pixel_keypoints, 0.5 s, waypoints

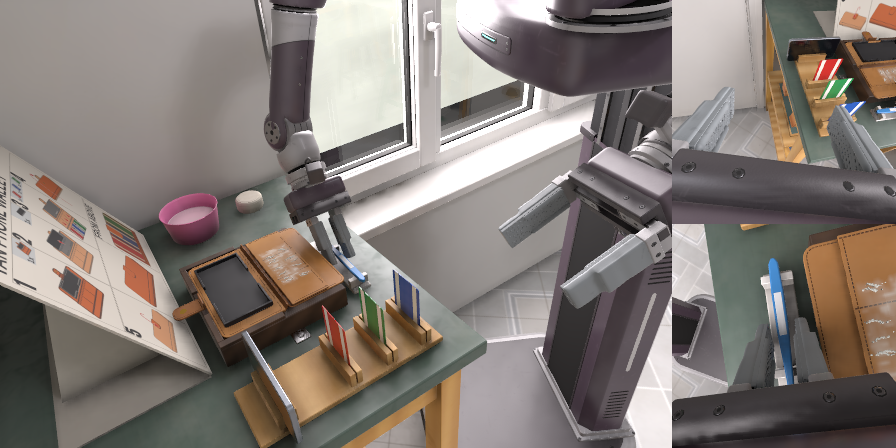R 5 50 773, 38 93 1, -87 36 -35, 24. L 202 33 454, -77 62 14, -23 -47 85, 94. Base. Camera 499, -12 -82 -56

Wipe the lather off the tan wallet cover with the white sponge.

R473433493 L811433501673507500745602500 B500500500
